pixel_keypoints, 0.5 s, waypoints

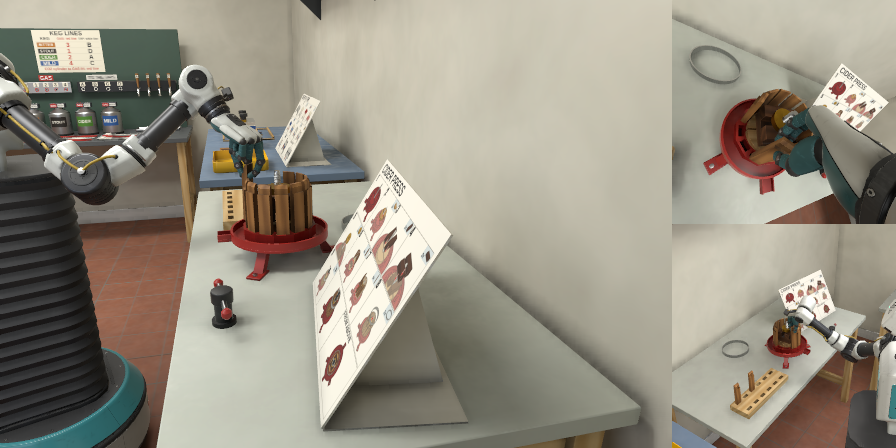R -206 -121 1124, 0 94 33, 95 9 -28, 10, tips 15 34 124, 23 59 125, 7 58 125, -11 42 56, -22 42 51. Base. Camera 454, 0 -94 -33

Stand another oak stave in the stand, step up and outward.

R409344500410422498417422501t501511497i500496498m500495497r500500500l501499501 B500500500
